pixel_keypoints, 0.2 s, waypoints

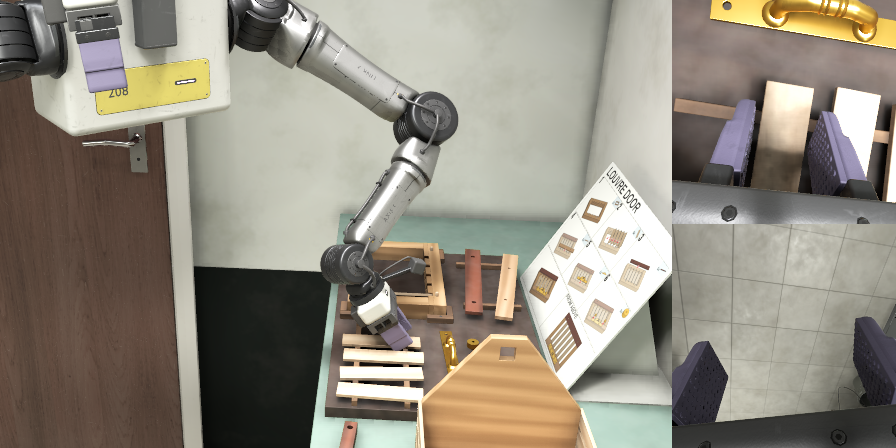R -248 -163 887, 11 94 33, 28 29 -91, 94. L 118 203 1512, 57 76 30, -4 40 -92, 41. Base. Camera 840, 2 -92 -40

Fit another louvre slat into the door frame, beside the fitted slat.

R247119500 L526590500562667512562658488 B500500500
